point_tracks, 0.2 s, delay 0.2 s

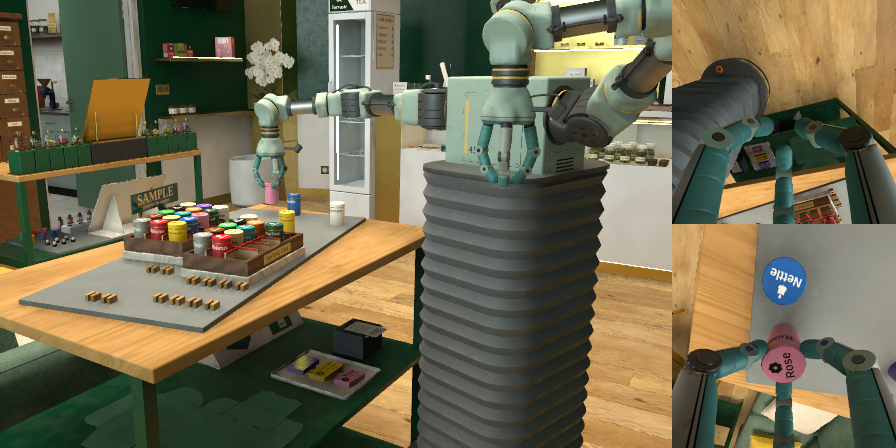R -207 -130 2084, 0 97 23, -64 18 -74, 38, tips 0 -26 146, 23 13 146, -24 14 146. L 287 -81 1099, 1 97 24, -31 23 -92, 26, tips 0 21 147, 18 -10 147, -18 -11 147. Base. Camera 470, 0 -97 -23
0: (269.7, 145.2, 2.056)
1: (277.1, 181.4, 2.105)
2: (264.3, 183.8, 2.062)
3: (0.000, -0.026, 0.146)
4: (0.023, 0.013, 0.146)
5: (-0.024, 0.014, 0.146)
10: (507.9, 103.5, 1.071)
11: (503.0, 177.5, 1.078)
12: (505.0, 173.3, 1.120)
13: (0.000, 0.021, 0.147)
14: (0.018, -0.010, 0.147)
15: (-0.018, -0.011, 0.147)
base: (0.000, 0.000, 0.000)

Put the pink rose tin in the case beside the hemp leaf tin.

0: (267.8, 123.6, 1.935)
1: (272.9, 162.6, 1.982)
2: (264.9, 164.5, 1.945)
3: (0.000, -0.011, 0.140)
4: (0.005, 0.002, 0.137)
5: (-0.006, 0.003, 0.137)
10: (508.3, 103.8, 1.071)
11: (503.3, 177.8, 1.078)
12: (505.3, 173.5, 1.120)
15: (-0.018, -0.011, 0.146)
